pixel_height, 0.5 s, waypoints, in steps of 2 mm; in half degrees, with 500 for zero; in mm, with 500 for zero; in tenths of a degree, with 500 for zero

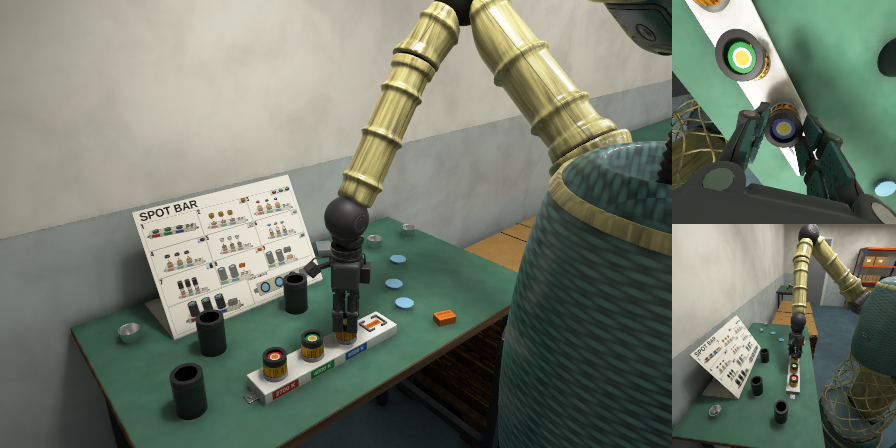R 19 614 883, 0 100 0, 10 0 99, 43. Base. Camera 1496, 0 41 91, 100 0 0

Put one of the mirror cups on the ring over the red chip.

R345316441500500500515 B500500500
